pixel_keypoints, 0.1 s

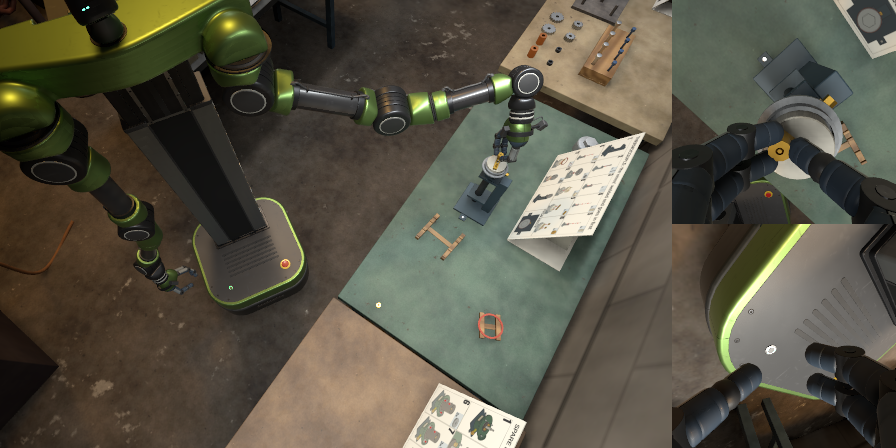R -612 236 1698, 49 10 87, 21 -98 -1, 29, tips 0 -24 145, 12 23 147, -12 23 146. L 494 -207 1192, 3 41 91, 14 90 -41, 4, tips 0 11 146, 12 -9 146, -12 -11 147. Base. Camera 2042, -2 -40 -92

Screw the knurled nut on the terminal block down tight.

R332582500354588500357575500i500500500m500500500 L679357500664398502663391499t500500499i500500500m500500499 B500500500
